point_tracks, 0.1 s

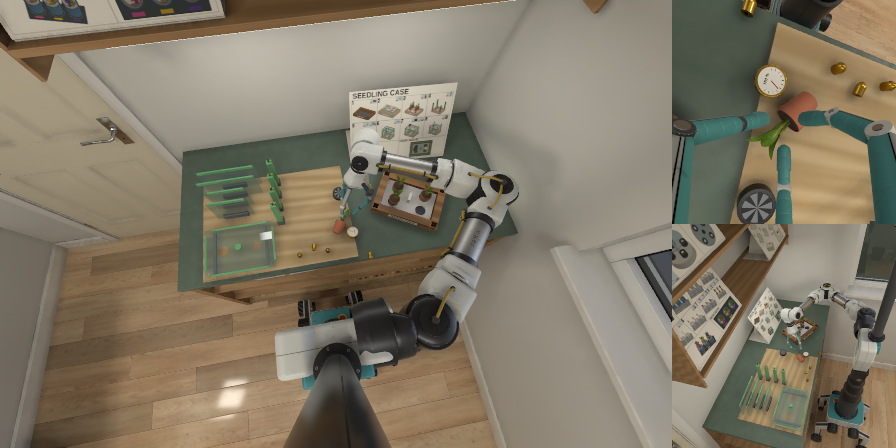R 44 -46 1013, -15 65 74, -99 -13 -8, 35, tips 0 -24 199, 20 12 200, -20 12 199. Base. Camera 1031, 0 -36 -93
0: (353.1, 187.0, 0.924)
1: (353.8, 211.9, 1.015)
2: (339.5, 209.9, 1.011)
3: (0.000, -0.024, 0.199)
4: (0.020, 0.012, 0.200)
5: (-0.020, 0.012, 0.199)
base: (0.000, 0.000, 0.000)

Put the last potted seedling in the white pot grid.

0: (349.3, 181.8, 0.963)
1: (347.6, 211.0, 1.032)
2: (334.1, 206.6, 1.034)
4: (0.020, 0.012, 0.199)
5: (-0.021, 0.012, 0.199)
